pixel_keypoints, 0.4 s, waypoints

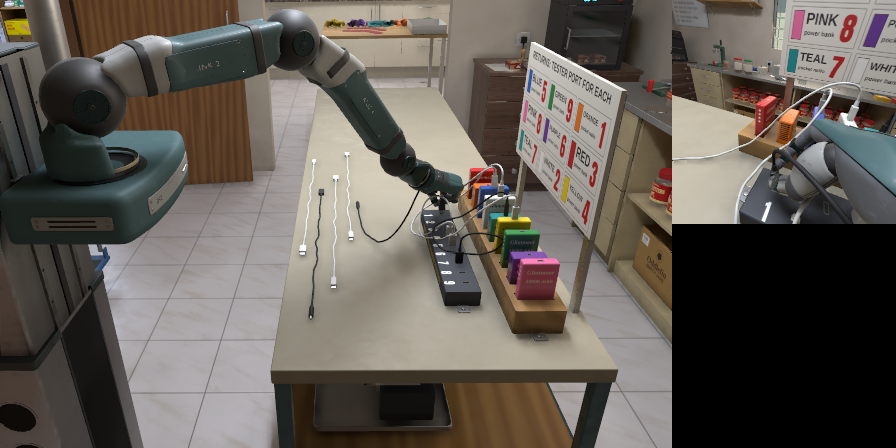R 258 -54 1351, 8 49 87, 100 -5 -6, 3, tips 14 33 124, 19 58 126, 7 45 63. Base. Camera 639, -1 -89 -45

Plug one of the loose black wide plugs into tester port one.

R610427502601468502608468502t503517495i501482493m500500500 B500500500
